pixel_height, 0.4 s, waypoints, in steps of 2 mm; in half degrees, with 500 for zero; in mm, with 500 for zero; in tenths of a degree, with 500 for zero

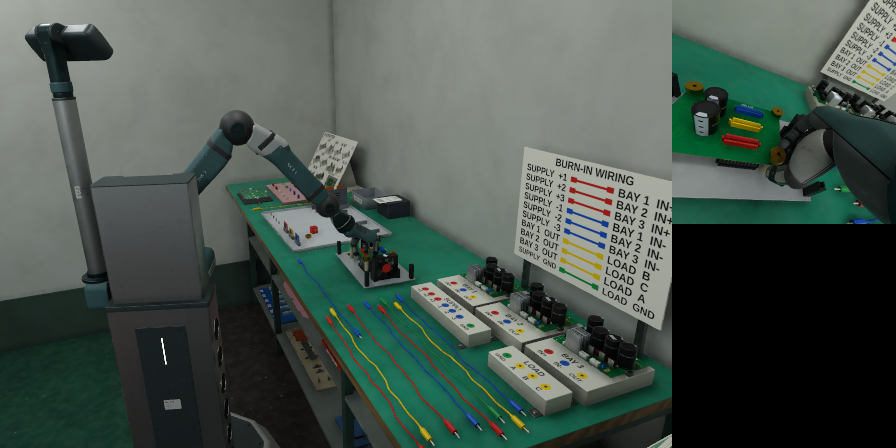R 82 650 1529, 3 97 25, 99 0 -10, 18, tips 15 24 124, 15 70 125, 6 43 72. Base. Camera 1527, -1 33 94, 100 3 0

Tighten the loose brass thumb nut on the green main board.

R365254440483477500501t500500500i500499500m500500502 B500500500
